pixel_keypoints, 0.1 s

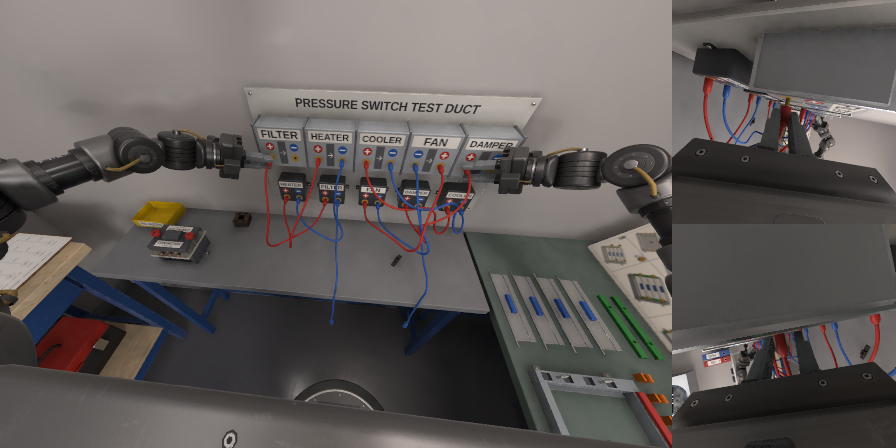R 358 -142 609, -77 -14 63, 42 63 65, 28. L -192 -174 631, 85 -2 52, 42 -57 -71, 12. Base. Head 6 49. Camera 1531, 0 -66 -75

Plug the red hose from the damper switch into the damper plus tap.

R687421501 L385395508433400515431408501
